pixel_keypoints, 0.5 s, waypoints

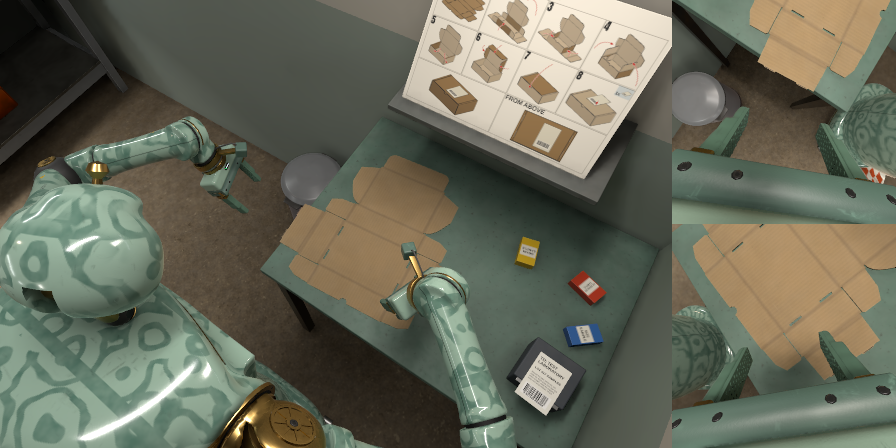R 139 141 951, -16 11 98, 82 -53 20, 80. L -209 -74 1090, 48 49 73, -26 87 -42, 80. Base. Camera 1669, -8 -45 -89

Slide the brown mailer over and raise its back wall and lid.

R558574539544578550565539522 L425405530462461516461428519 B500500500
